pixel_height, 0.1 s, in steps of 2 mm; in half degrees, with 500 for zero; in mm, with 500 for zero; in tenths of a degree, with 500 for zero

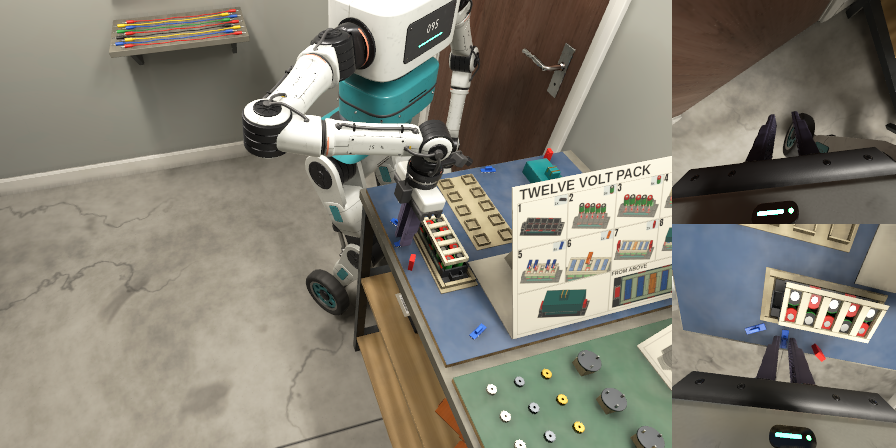R 153 770 658, -10 99 -3, 32 0 -95, 17. L 422 1302 1338, 0 100 0, -13 0 -99, 30. Base. Camera 1672, 0 74 67, 100 0 0

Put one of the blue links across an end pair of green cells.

R402237447500500500500 L437194184
